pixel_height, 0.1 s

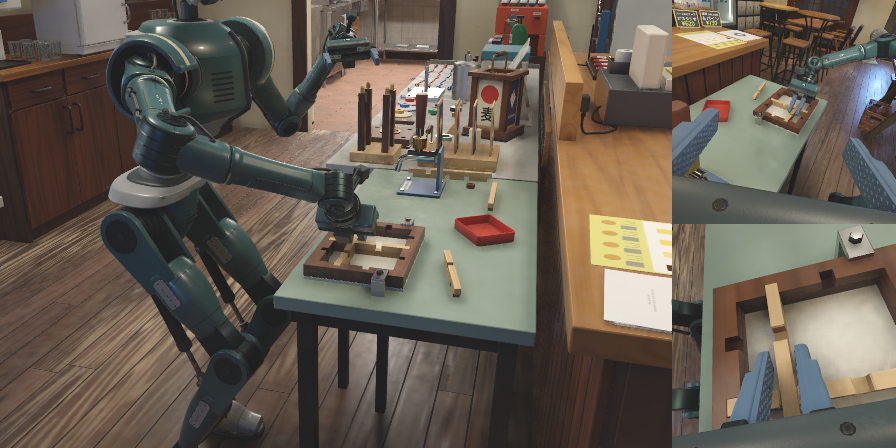R 41 524 1234, 20 70 69, 96 0 -27, 20. L 44 243 1711, 13 21 -97, -99 8 -11, 110. Base. Camera 552, 0 37 93, 100 0 0

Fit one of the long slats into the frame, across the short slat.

R355236029500500500506
